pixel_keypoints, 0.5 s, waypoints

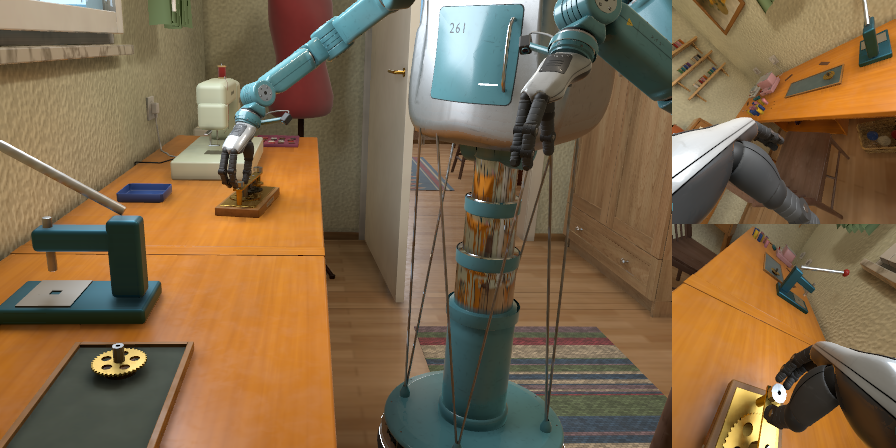R -235 -104 1460, -2 95 31, -48 26 -84, 34, tips 15 22 124, 24 71 125, 7 71 125. L 278 -99 842, -2 96 29, 60 -22 77, 96, tips 15 12 123, 21 -106 124, 4 -106 125. Base. Camera 413, 2 -96 -29

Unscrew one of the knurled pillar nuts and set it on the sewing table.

R401361500412434488393436510t500501500i500500500m500500500 L707259500 B500500500
